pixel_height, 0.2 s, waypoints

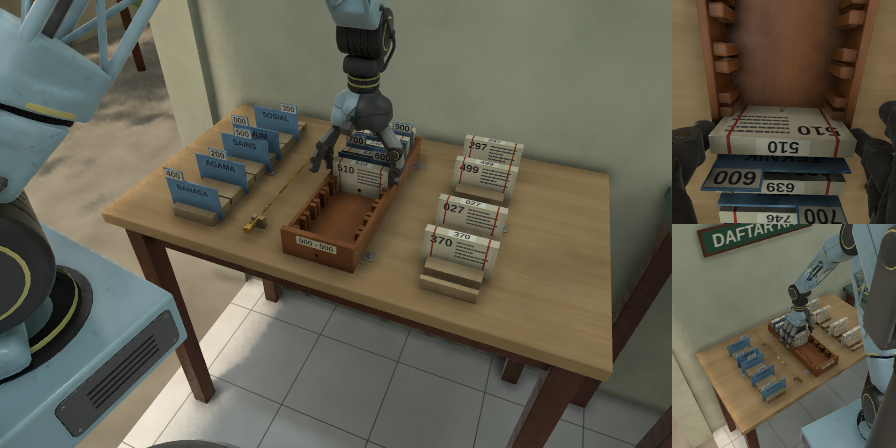R 42 537 823, -1 100 0, -91 -1 41, 122, tips 0 -75 176, 30 95 177, 0 70 179, -30 95 176. Base. Camera 613, -1 64 77, 100 2 0

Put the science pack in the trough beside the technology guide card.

R360166076500500500508t500495501i500500500m500504500r500500500 B500500500
